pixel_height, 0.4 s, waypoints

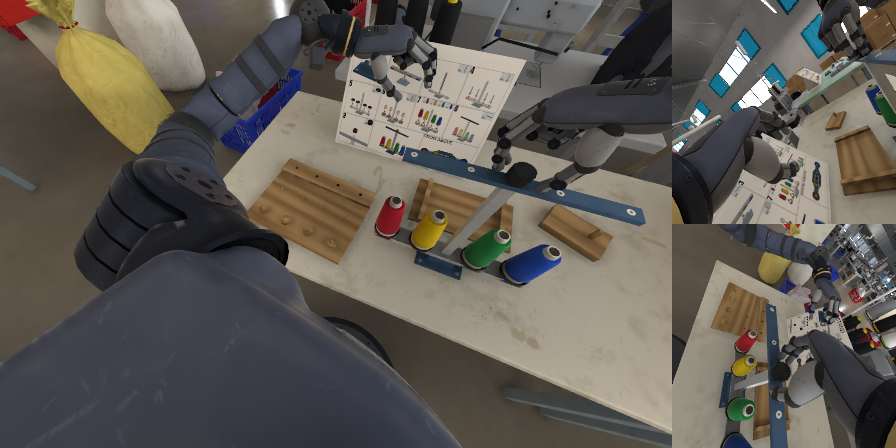R 256 248 225, 1 100 1, -65 -1 76, 43, tips 15 18 124, 24 76 126, 6 75 125, -10 41 64, -22 39 59. L 151 280 477, 60 79 -8, -78 61 13, 44, tips 15 -17 125, 24 -77 125, 6 -76 125, -10 -40 66, -22 -39 60. Base. Head 44 60. Camera 558, 0 87 50, 100 0 0

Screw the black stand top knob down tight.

R522171310500405499501t500500500i500500500m500500500r500499502l500500500 L410086278500500500501t500500500i500500500r500500500l500500500 B500500500 E499500
